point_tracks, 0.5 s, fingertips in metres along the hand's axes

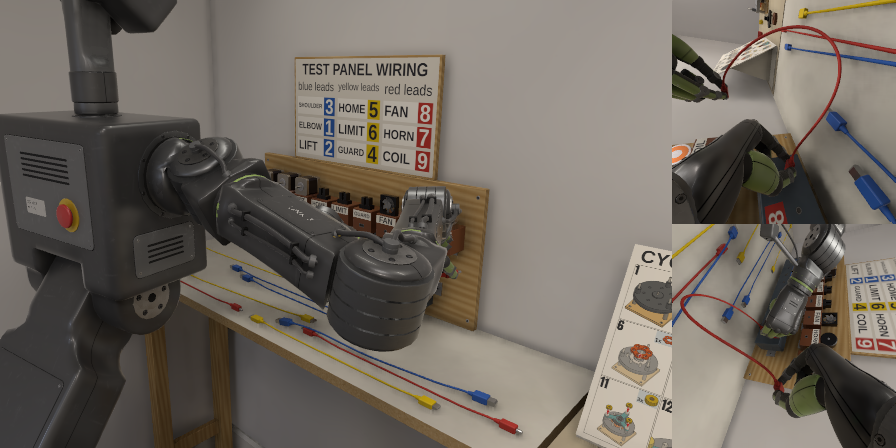R 201 84 965, 62 62 48, -42 -25 87, 1, tips 15 36 124, 16 59 126, 6 44 66, -10 42 59, -21 40 54. L 134 145 1123, 49 57 66, -71 -17 68, 2, tips 17 -34 124, 16 -56 126, 6 -45 64, -10 -43 57, -22 -42 52. Base. Camera 509, 1 -96 -27
0: (409.5, 228.7, 0.908)
1: (450.2, 271.5, 0.956)
2: (443.2, 267.7, 0.974)
3 thumb: (0.015, 0.036, 0.124)
4 index: (0.016, 0.059, 0.126)
5 middle: (0.006, 0.044, 0.066)
6 ring: (-0.010, 0.042, 0.059)
7 little: (-0.021, 0.040, 0.054)
10: (373.3, 262.4, 1.045)
11: (394.8, 291.1, 1.131)
12: (403.1, 293.7, 1.116)
13 thumb: (0.017, -0.034, 0.124)
14 index: (0.016, -0.056, 0.126)
15 middle: (0.006, -0.045, 0.064)
16 ring: (-0.010, -0.043, 0.057)
17 little: (-0.022, -0.042, 0.052)
base: (0.000, 0.000, 0.000)

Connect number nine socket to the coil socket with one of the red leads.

0: (409.6, 228.7, 0.908)
1: (450.3, 271.5, 0.956)
2: (443.4, 267.8, 0.974)
3 thumb: (0.016, 0.040, 0.123)
4 index: (0.017, 0.055, 0.124)
6 ring: (-0.010, 0.042, 0.058)
10: (372.9, 262.3, 1.051)
11: (395.5, 290.5, 1.136)
12: (403.0, 293.3, 1.122)
13 thumb: (0.016, -0.054, 0.116)
14 index: (0.020, -0.036, 0.116)
17 little: (-0.021, -0.041, 0.052)
